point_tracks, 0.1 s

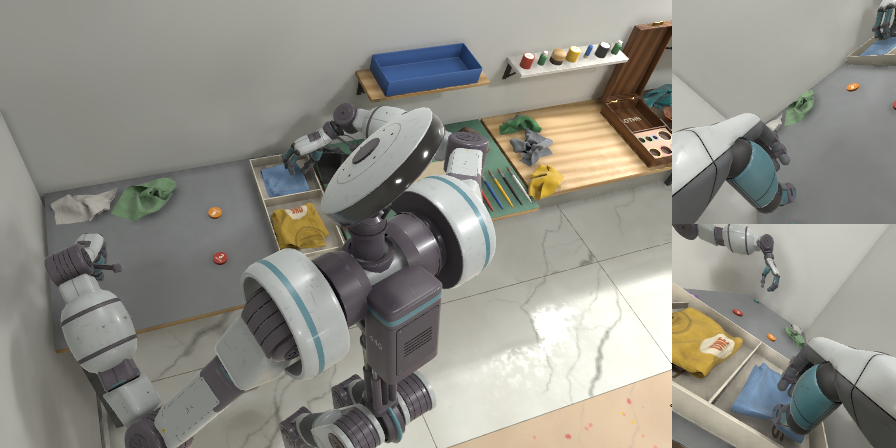R -131 -189 2004, -35 63 69, -88 3 -47, 22, tips 22 37 153, 30 80 154, 6 79 154. L -648 119 1591, -13 55 83, 20 83 -52, 30, tips 21 -33 153, 30 -83 154, 6 -83 155. Base. Camera 1531, 10 -61 -78
0: (308.2, 143.0, 1.921)
1: (302.6, 168.3, 2.014)
2: (291.4, 168.0, 1.994)
3: (0.022, 0.037, 0.153)
4: (0.030, 0.080, 0.154)
5: (0.006, 0.079, 0.154)
10: (89.0, 243.8, 1.492)
11: (98.6, 274.5, 1.578)
12: (98.8, 258.6, 1.604)
13: (0.021, -0.033, 0.153)
14: (0.030, -0.083, 0.154)
15: (0.006, -0.083, 0.155)
base: (0.000, 0.000, 0.000)

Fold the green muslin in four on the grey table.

0: (308.9, 138.5, 1.906)
1: (303.3, 164.3, 1.999)
2: (292.0, 164.0, 1.978)
10: (88.9, 243.9, 1.492)
11: (98.6, 274.5, 1.578)
12: (98.7, 258.6, 1.604)
13: (0.021, -0.032, 0.153)
